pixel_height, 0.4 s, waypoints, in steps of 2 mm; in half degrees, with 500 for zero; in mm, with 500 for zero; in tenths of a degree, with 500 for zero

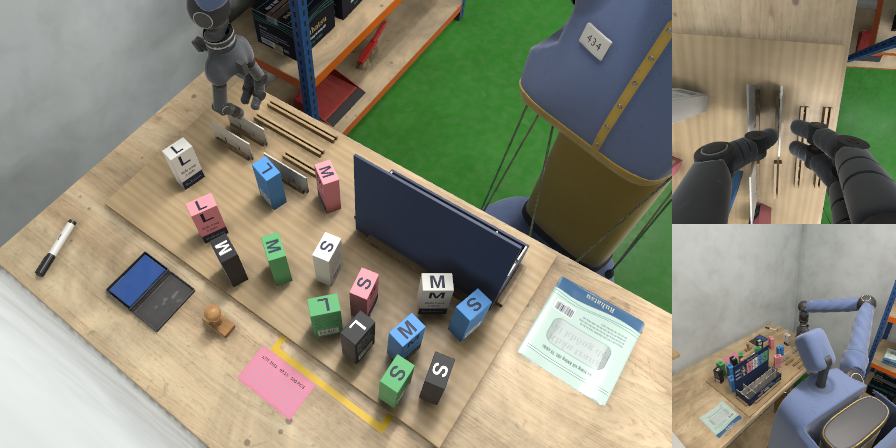R -244 900 844, 4 100 4, 61 -6 79, 15, tips 0 -20 177, 15 18 178, -15 18 178. Base. Camera 1916, -4 86 51, 100 5 0

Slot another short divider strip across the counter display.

R240105504500499502499t500500500i500499500m500500500 B500500500
